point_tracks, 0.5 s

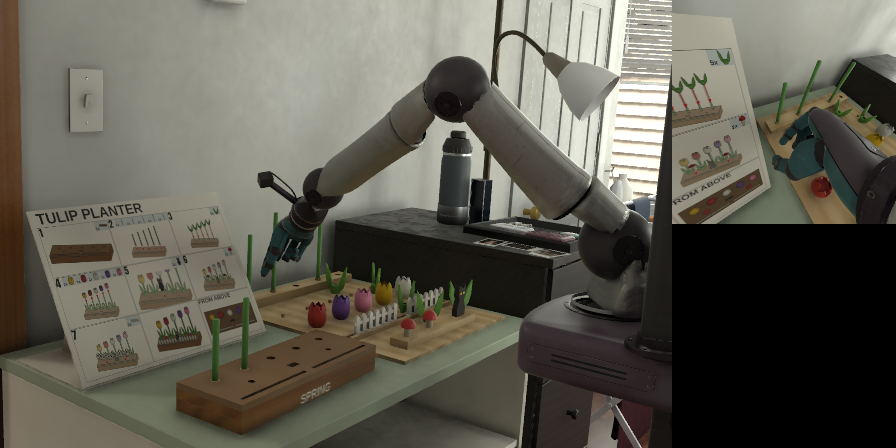R -140 87 1588, -47 87 14, -6 -19 98, 9, tips 15 30 124, 15 64 126, 7 43 74, -10 41 66, -21 39 60. Base. Camera 495, 5 -98 -17
0: (293.0, 214.1, 1.571)
1: (264.8, 268.4, 1.574)
2: (265.2, 264.8, 1.602)
3: (0.015, 0.030, 0.124)
4: (0.015, 0.064, 0.126)
5: (0.007, 0.043, 0.074)
6: (-0.010, 0.041, 0.066)
7: (-0.021, 0.039, 0.060)
base: (0.000, 0.000, 0.000)

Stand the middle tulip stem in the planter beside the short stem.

0: (291.7, 216.5, 1.689)
1: (264.1, 266.3, 1.691)
2: (264.7, 263.2, 1.719)
4: (0.015, 0.064, 0.125)
6: (-0.010, 0.041, 0.065)
